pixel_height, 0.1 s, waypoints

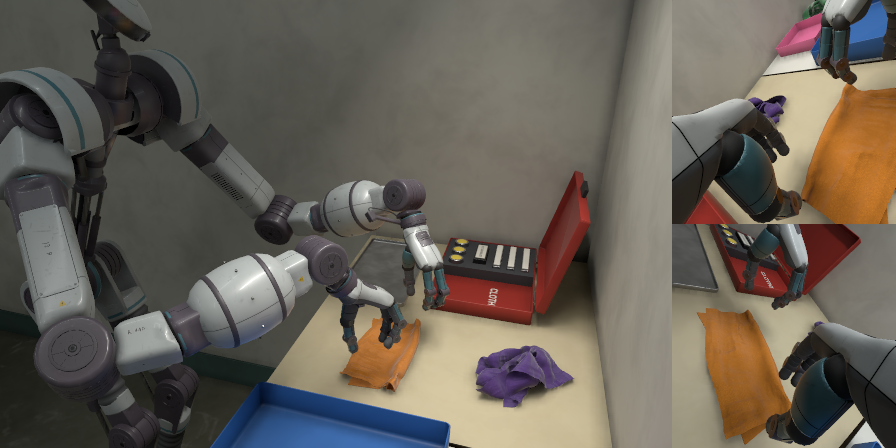R 69 701 1048, 1 100 -2, 92 0 40, 54, tips 22 21 154, 30 95 155, 6 95 155. L 203 700 1239, -1 100 -1, -49 0 87, 53, tips 21 -21 153, 30 -95 155, 5 -95 154. Base. Camera 802, 0 38 92, 100 0 0

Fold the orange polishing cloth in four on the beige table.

R366335099498482498499t500500500i500500500m500500500 L418299101499518502501t500500500i500500500m500500500 B500500500
